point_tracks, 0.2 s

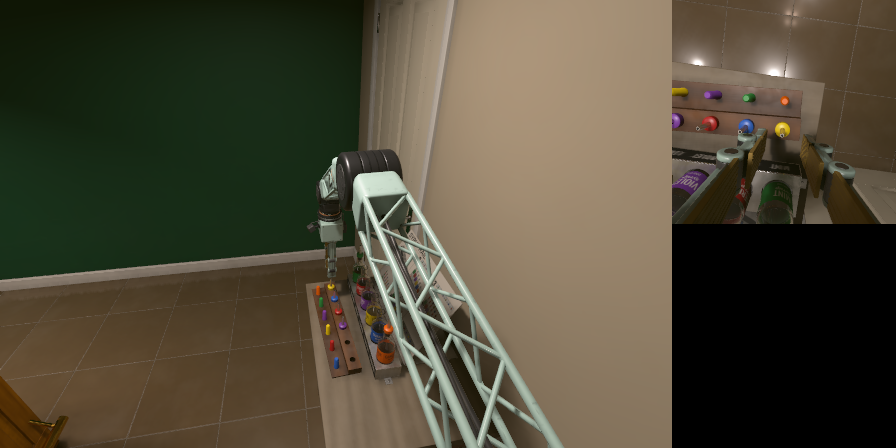R -22 176 1299, 0 86 51, -16 -51 85, 50. Base. Camera 966, 0 -85 -52
0: (329.3, 241.9, 1.238)
1: (331.0, 271.8, 1.270)
2: (328.4, 261.1, 1.329)
base: (0.000, 0.000, 0.000)

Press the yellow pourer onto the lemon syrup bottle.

0: (329.3, 244.4, 1.243)
1: (330.7, 274.0, 1.276)
2: (328.2, 263.1, 1.334)
